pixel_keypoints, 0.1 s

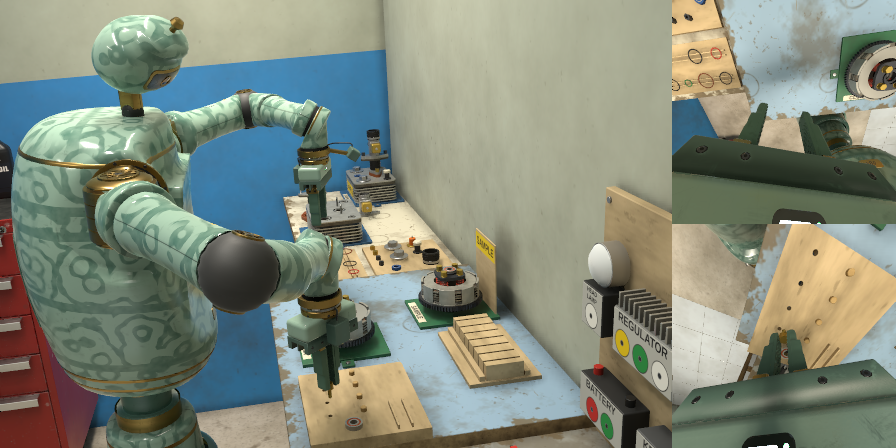R -12 250 1177, 9 95 30, 70 -28 66, 11. L -37 -18 1599, 7 95 31, -21 32 -92, 45. Base. Camera 1519, -7 -95 -31

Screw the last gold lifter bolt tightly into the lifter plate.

R488592527492696528496688525 L478407501 B500500500
